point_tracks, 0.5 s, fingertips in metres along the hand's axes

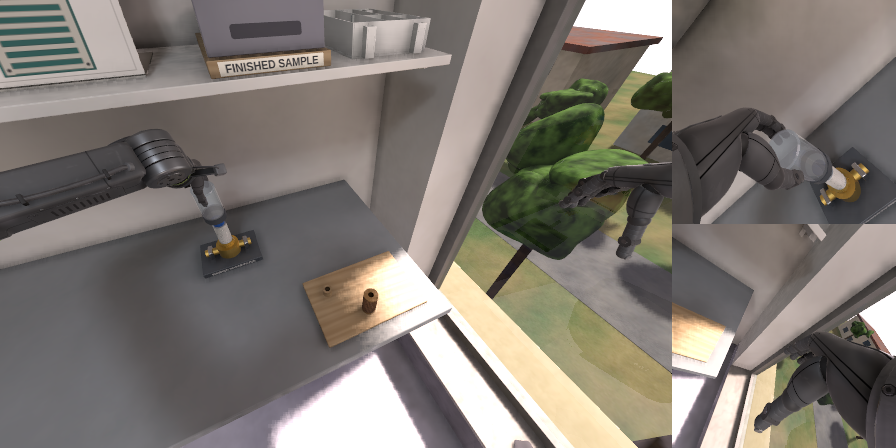R 360 0 360, 0 72 69, -6 -69 72, 81, tips 13 -10 103, 18 89 104, 3 90 105, -11 90 102, -24 88 86. L -303 -70 589, -6 60 80, 35 76 -54, 45, tips 13 -12 104, 20 -69 105, 5 -69 105, -9 -35 47, -18 -35 43. Base. Camera 1413, 0 -72 -69
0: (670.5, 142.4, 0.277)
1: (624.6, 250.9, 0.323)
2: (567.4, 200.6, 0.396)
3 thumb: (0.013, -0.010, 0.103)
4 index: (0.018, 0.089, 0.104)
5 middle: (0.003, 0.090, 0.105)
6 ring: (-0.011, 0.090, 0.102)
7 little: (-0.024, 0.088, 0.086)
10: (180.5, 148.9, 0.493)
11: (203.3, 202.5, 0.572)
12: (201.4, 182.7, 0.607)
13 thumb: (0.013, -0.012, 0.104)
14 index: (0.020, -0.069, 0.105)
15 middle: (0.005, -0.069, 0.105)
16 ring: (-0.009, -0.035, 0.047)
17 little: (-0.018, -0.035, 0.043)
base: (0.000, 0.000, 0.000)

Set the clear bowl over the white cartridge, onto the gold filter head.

0: (669.8, 142.3, 0.277)
1: (624.0, 250.6, 0.324)
2: (567.0, 200.5, 0.397)
10: (190.8, 163.9, 0.554)
11: (210.3, 212.9, 0.620)
12: (209.7, 200.7, 0.654)
13 thumb: (0.015, -0.034, 0.100)
14 index: (0.019, -0.057, 0.103)
15 middle: (0.005, -0.057, 0.102)
